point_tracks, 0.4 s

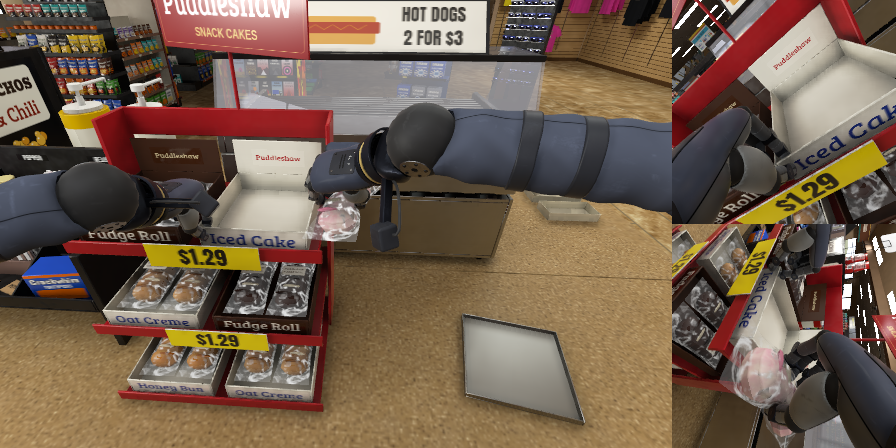R 8 -37 543, 12 28 95, -97 -19 18, 34, tips 16 21 125, 21 71 126, 4 70 126, -13 66 122, -28 67 109. L -224 11 570, 2 62 79, -7 79 -62, 0, tips 15 -39 124, 16 -54 125, 6 -44 67, -10 -41 59, -22 -40 53. Camera 752, 0 -83 -56
0: (329.6, 168.2, 0.429)
1: (356.0, 203.2, 0.538)
2: (323.8, 197.2, 0.548)
3: (0.016, 0.021, 0.125)
4: (0.021, 0.071, 0.126)
5: (0.004, 0.070, 0.126)
6: (-0.013, 0.066, 0.122)
7: (-0.028, 0.067, 0.109)
10: (175.8, 178.5, 0.476)
11: (201.9, 234.1, 0.564)
12: (205.5, 224.8, 0.576)
13: (0.015, -0.039, 0.124)
14: (0.016, -0.054, 0.125)
15: (0.006, -0.044, 0.067)
16: (-0.010, -0.041, 0.059)
17: (-0.022, -0.040, 0.053)

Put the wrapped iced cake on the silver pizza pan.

0: (396.5, 183.5, 0.429)
1: (414.6, 217.5, 0.534)
2: (384.7, 210.0, 0.548)
3: (0.015, 0.024, 0.124)
4: (0.021, 0.068, 0.125)
6: (-0.013, 0.064, 0.122)
7: (-0.027, 0.066, 0.109)
10: (175.8, 178.5, 0.475)
11: (201.9, 234.1, 0.564)
12: (205.6, 224.8, 0.576)
13: (0.015, -0.044, 0.123)
14: (0.017, -0.049, 0.123)
17: (-0.021, -0.040, 0.053)
